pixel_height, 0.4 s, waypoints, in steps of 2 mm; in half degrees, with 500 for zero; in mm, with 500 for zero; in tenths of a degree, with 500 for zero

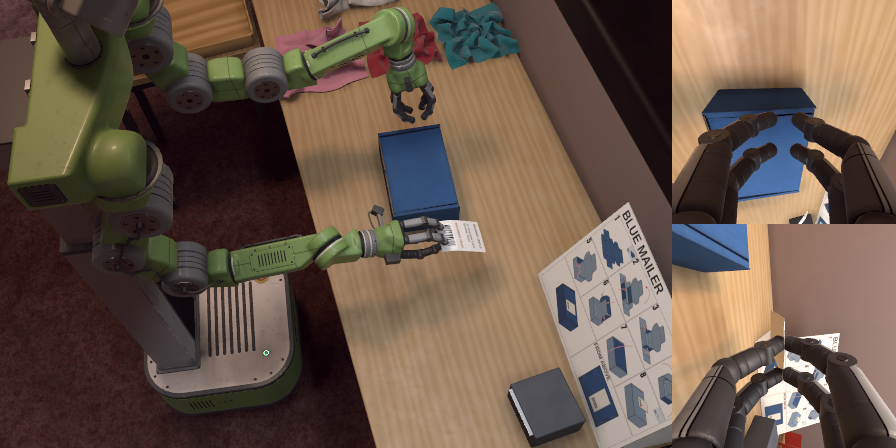R 92 1487 818, 95 25 21, 24 -97 5, 0, tips 19 -5 147, 18 6 147, -18 4 147, -18 -8 146. L 60 1494 1167, 19 96 -18, 98 -17 14, 13, tips 18 15 147, 18 -15 147, -18 -15 147, -18 15 147. Base. Camera 2398, -8 86 50, 100 9 0

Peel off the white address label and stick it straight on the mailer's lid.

R412180458500507500500t500509495i500484493m500489495r500513494 L416111451500500500501t500500500i500499500m500500500r500500500 B500500500
